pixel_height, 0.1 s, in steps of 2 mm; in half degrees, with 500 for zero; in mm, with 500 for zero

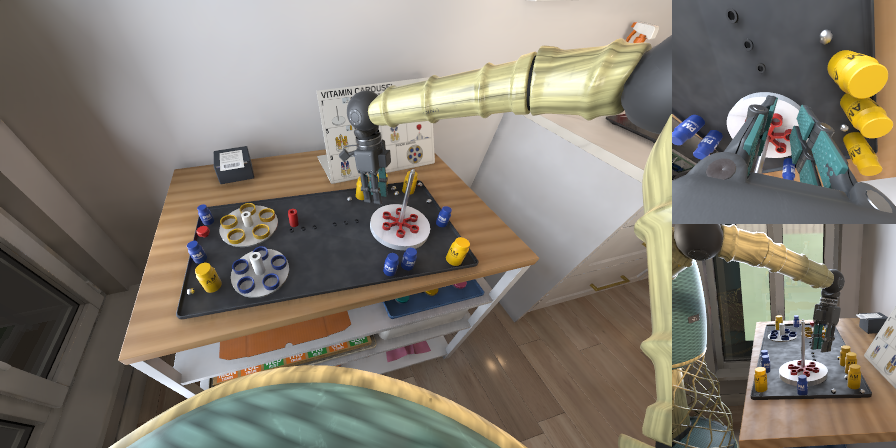R 114 483 599, 20 97 -13, 50 1 87, 29. Camera 1372, 0 71 70, 100 0 0

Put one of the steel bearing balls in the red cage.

R363182453503486507498
